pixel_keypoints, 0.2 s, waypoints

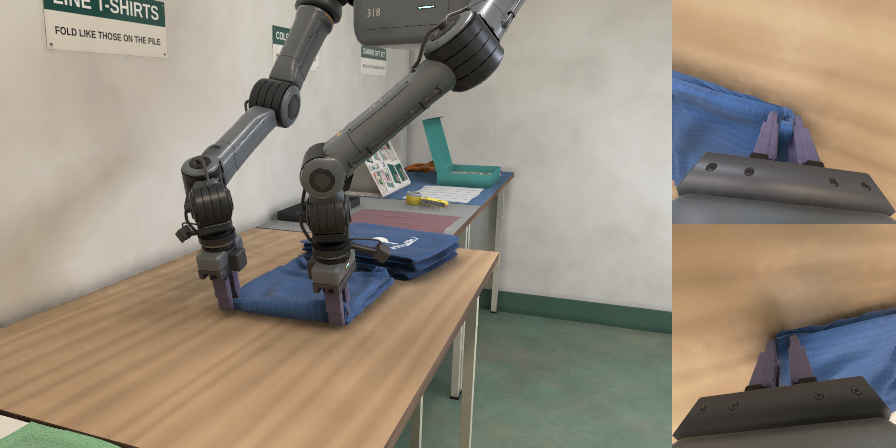R -209 149 1199, 9 89 44, 34 -44 83, 18. L 6 166 1127, 9 89 44, -34 45 -83, 20. Base. Camera 423, 0 -98 -21

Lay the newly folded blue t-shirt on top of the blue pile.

R382532497389617500396606494 L496549496499640499504627490
